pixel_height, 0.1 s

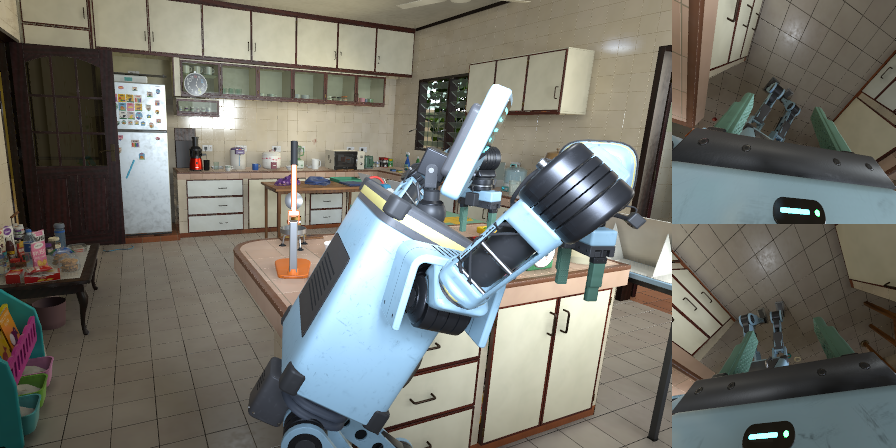R 464 281 804, 0 100 1, 10 1 -99, 79. L 416 283 1265, -1 100 0, 60 1 -80, 81. Base. Camera 603, 1 21 98, 100 -3 0

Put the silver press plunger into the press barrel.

R574285322500500500500 L474229321500500500500 B523528560
